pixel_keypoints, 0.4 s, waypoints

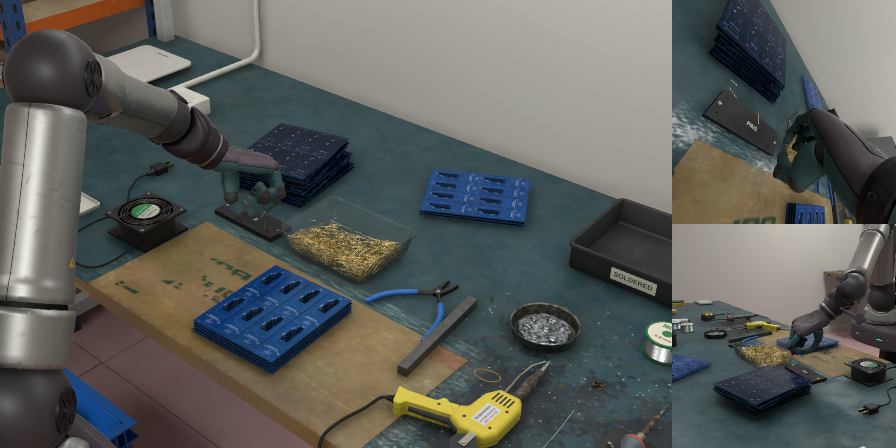R -115 -11 1498, 27 92 30, 76 -39 51, 5, tips 17 32 107, 18 62 108, 6 44 74, -10 41 66, -21 39 60. Base. Camera 821, -1 -85 -53

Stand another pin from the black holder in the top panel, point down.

R407398512423507513436498512t500500500i500500500m500500500r500500500l500500500 B500500500
